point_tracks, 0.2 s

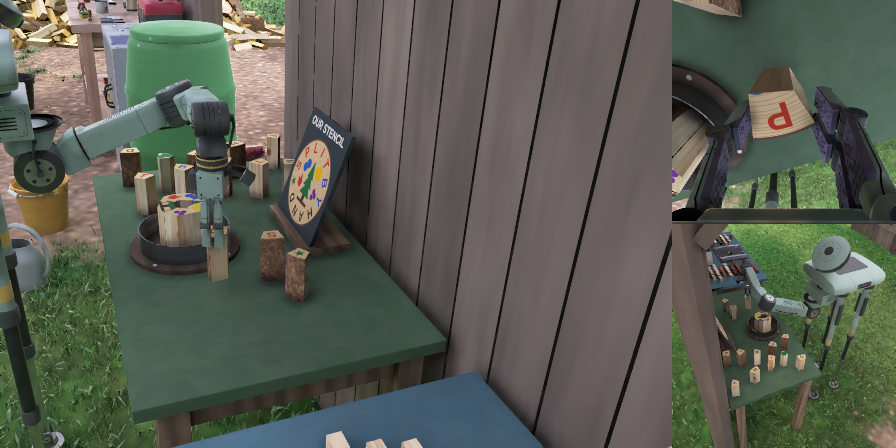R -254 16 1338, -4 90 44, 0 44 -90, 56. Base. Camera 775, 4 -90 -44
0: (212.2, 177.9, 1.285)
1: (217.8, 222.7, 1.372)
2: (211.7, 239.0, 1.304)
base: (0.000, 0.000, 0.000)

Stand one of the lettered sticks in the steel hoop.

0: (209.1, 158.0, 1.307)
1: (219.7, 204.6, 1.389)
2: (203.5, 217.1, 1.330)
